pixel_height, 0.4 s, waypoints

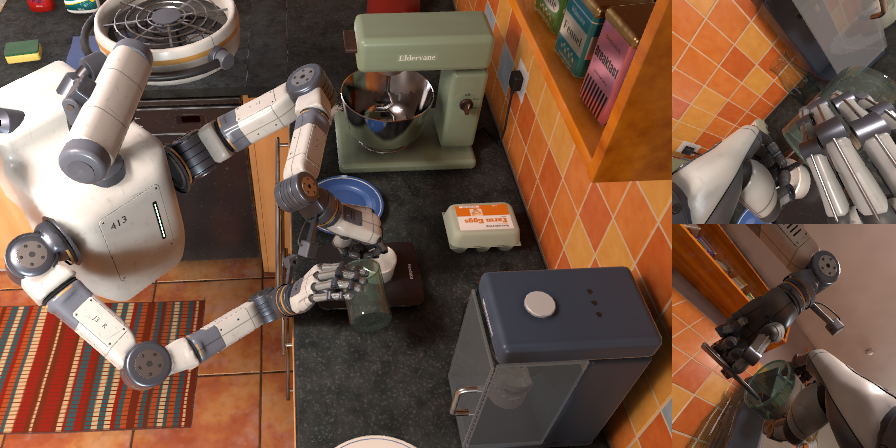R 54 962 704, 97 -5 -23, -7 -99 -9, 66, tips 17 6 124, 21 88 125, 4 88 125, -13 88 122, -28 83 109. L 59 979 790, 8 99 13, -100 8 1, 0, tips 18 -36 106, 19 -56 108, 5 -35 98, -10 -35 92, -21 -40 52. Camera 1112, 1 75 67, 100 -1 0

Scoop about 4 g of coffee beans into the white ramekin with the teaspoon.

R361286151500500500485t501533495i500483499m500491499r501496500 L362256134t500494497i501505497m500500501r500500499l501500501
